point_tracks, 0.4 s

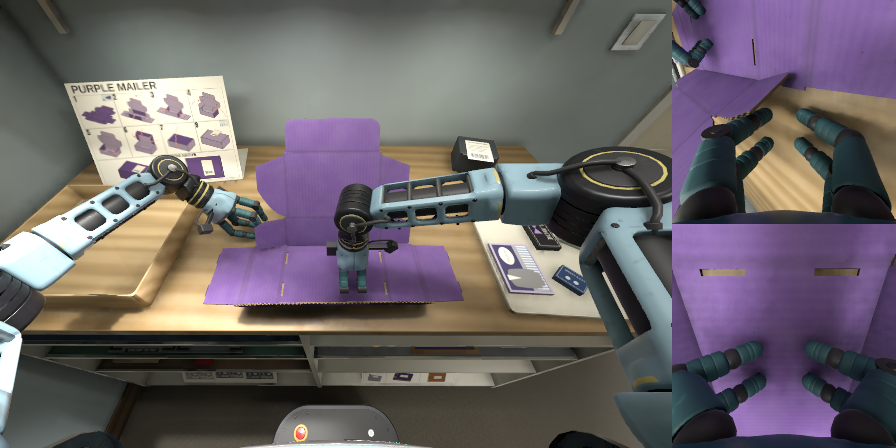R 34 120 578, 0 66 76, 2 75 -66, 35, tips 19 -26 110, 19 26 110, -19 26 110, -19 -26 110. L -207 5 629, 65 48 59, -76 44 48, 24, tips 18 20 131, 19 -20 131, -19 -20 131, -19 20 131. Base. Head 0 49. Camera 510, 0 -66 -75
0: (351.8, 243.7, 0.487)
1: (348.5, 263.4, 0.596)
2: (349.9, 284.0, 0.560)
3: (0.019, -0.026, 0.110)
4: (0.019, 0.026, 0.110)
5: (-0.019, 0.026, 0.110)
6: (-0.019, -0.026, 0.110)
10: (211.7, 200.6, 0.559)
11: (250.7, 228.7, 0.640)
12: (260.8, 221.3, 0.619)
13: (0.018, 0.020, 0.131)
14: (0.019, -0.020, 0.131)
15: (-0.019, -0.020, 0.131)
16: (-0.019, 0.020, 0.131)
base: (0.000, 0.000, 0.000)
head: (0.000, 0.849)

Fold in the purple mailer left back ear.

0: (351.6, 246.4, 0.494)
1: (348.4, 264.5, 0.605)
2: (349.9, 287.2, 0.564)
3: (0.019, -0.029, 0.112)
4: (0.019, 0.030, 0.114)
5: (-0.019, 0.030, 0.114)
6: (-0.019, -0.029, 0.113)
10: (223.6, 219.7, 0.515)
11: (260.7, 249.0, 0.599)
12: (273.5, 242.1, 0.578)
13: (0.018, 0.021, 0.131)
14: (0.019, -0.022, 0.131)
16: (-0.019, 0.021, 0.131)
head: (-0.002, 0.847)
